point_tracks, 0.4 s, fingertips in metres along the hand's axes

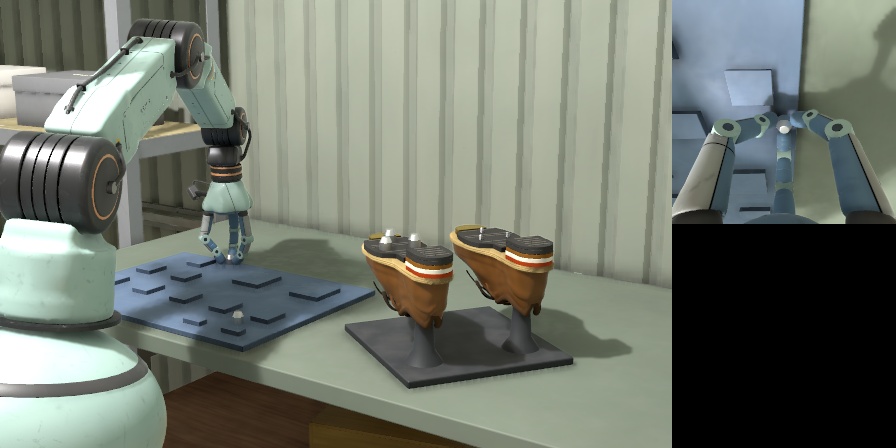R -204 61 1904, 2 97 23, 92 -11 38, 17, tips 0 -17 146, 15 8 147, -14 8 147. Base. Camera 1295, -1 -97 -23
0: (226.3, 193.9, 1.876)
1: (219.6, 256.0, 1.897)
2: (238.3, 253.7, 1.911)
3 thumb: (0.000, -0.017, 0.146)
4 index: (0.015, 0.008, 0.147)
5 middle: (-0.014, 0.008, 0.147)
base: (0.000, 0.000, 0.000)

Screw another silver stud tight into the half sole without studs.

0: (226.2, 193.8, 1.876)
1: (223.7, 255.5, 1.900)
2: (234.0, 254.2, 1.908)
3 thumb: (0.000, -0.013, 0.145)
4 index: (0.009, 0.005, 0.144)
5 middle: (-0.007, 0.004, 0.144)
